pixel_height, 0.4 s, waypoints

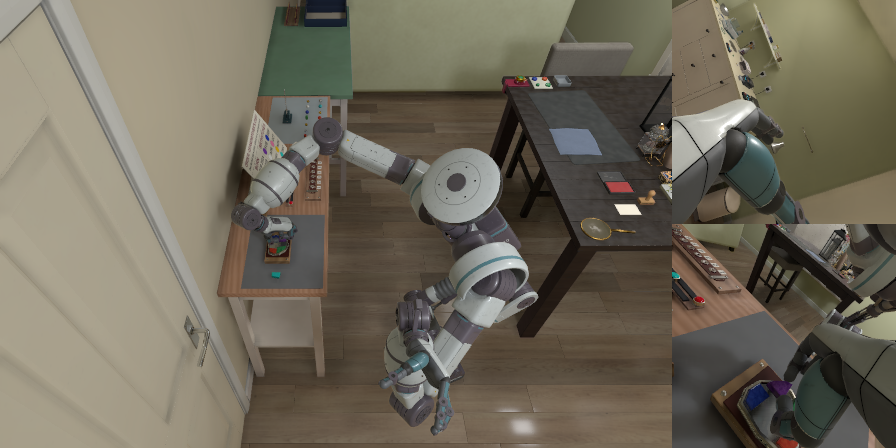R -223 1389 1112, 2 100 2, 93 -3 36, 12, tips 24 35 133, 26 79 135, 9 56 78. L 165 1015 343, -59 -17 -79, -78 -11 61, 119, tips 21 13 152, 30 -130 154, 6 -130 154. Base. Camera 1434, 0 76 65, 100 1 0

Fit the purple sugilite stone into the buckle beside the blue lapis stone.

R281241038500501500488t501508497i501492496m500500500 L411402419 B500500500
